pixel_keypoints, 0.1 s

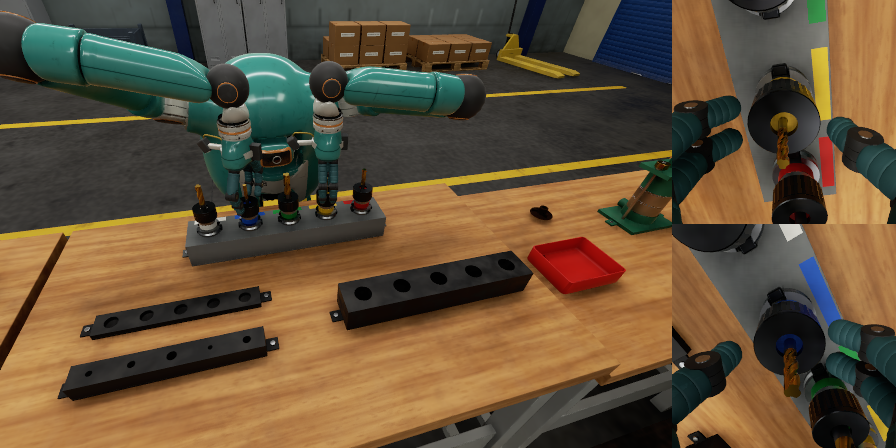R -194 -54 713, -4 77 63, 18 -62 77, 54, tips 0 -36 145, 12 35 147, -12 35 146. L -21 -81 757, -3 77 64, -7 -64 77, 54, tips 0 36 145, 12 -35 146, -12 -34 146. Base. Camera 549, 3 -78 -63

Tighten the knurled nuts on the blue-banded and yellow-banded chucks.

R399359466400456464414427474t500499500i500501500m500501500 L491351469489413477492442468t500501500i500499500m500499500 B500500500
